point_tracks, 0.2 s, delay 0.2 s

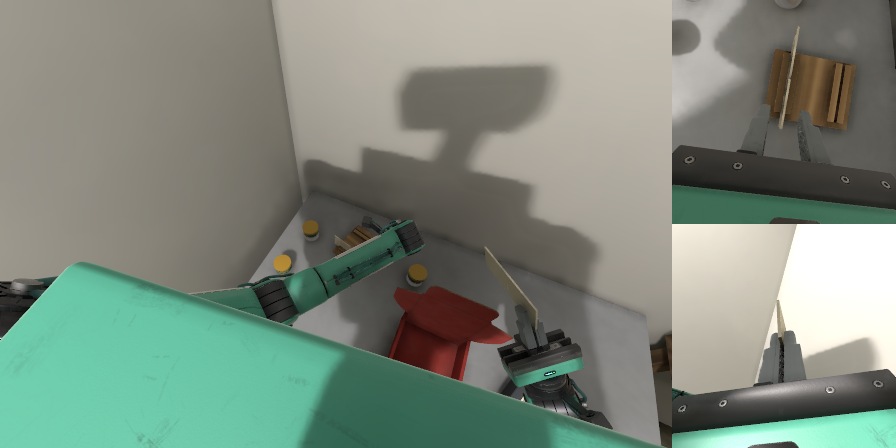R 309 145 469, -40 -88 -26, 92 -37 -14, 2. L 96 82 910, -39 23 89, 64 -63 44, 30. Base. Camera 917, 0 -56 -83
0: (541.0, 367.1, 0.500)
1: (518.4, 314.2, 0.470)
2: (532.2, 309.7, 0.467)
10: (386.3, 242.6, 0.803)
11: (370.2, 243.7, 0.921)
12: (360.8, 254.4, 0.899)
base: (0.000, 0.000, 0.000)

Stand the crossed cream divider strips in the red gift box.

0: (541.1, 367.2, 0.500)
1: (518.2, 314.4, 0.470)
2: (532.5, 309.7, 0.467)
10: (381.9, 247.5, 0.846)
11: (367.0, 247.8, 0.964)
12: (357.8, 257.9, 0.942)
